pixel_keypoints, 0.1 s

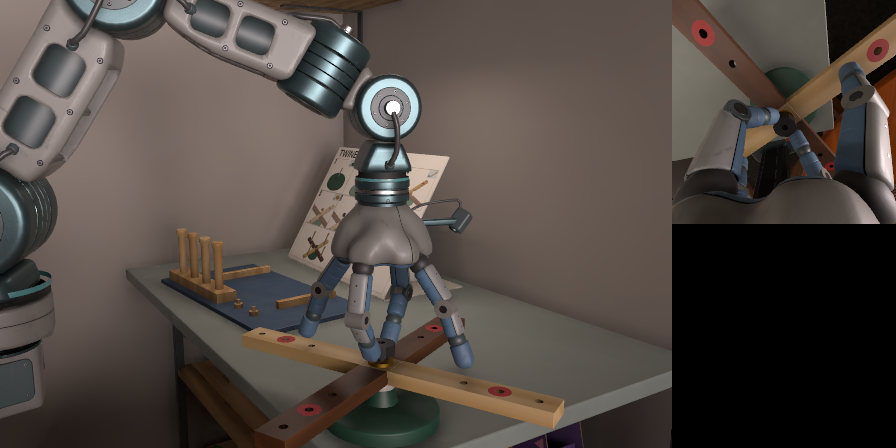R 51 133 728, 0 98 18, -49 16 -86, 26, tips 0 -22 156, 98 0 156, 0 23 157, -98 0 156. Camera 353, -1 -98 -17

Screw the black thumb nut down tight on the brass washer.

R546515500555658503536680496t500496500i500500500m500504500r500500500
